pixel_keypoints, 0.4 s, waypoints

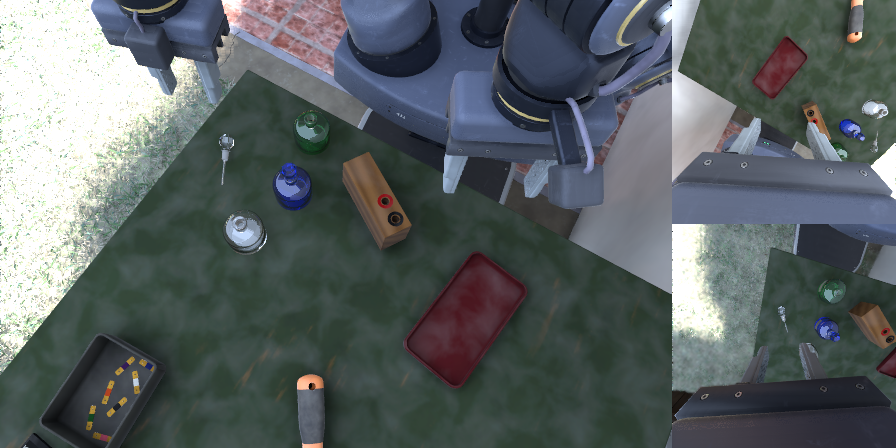R -166 -158 539, -1 40 92, 98 20 -8, 44. L 147 -41 445, 4 41 91, -100 -6 7, 66. Camera 636, 0 -33 -94

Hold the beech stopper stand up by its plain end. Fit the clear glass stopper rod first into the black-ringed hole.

R349204665348316625401319632 L567284747530428662599389693
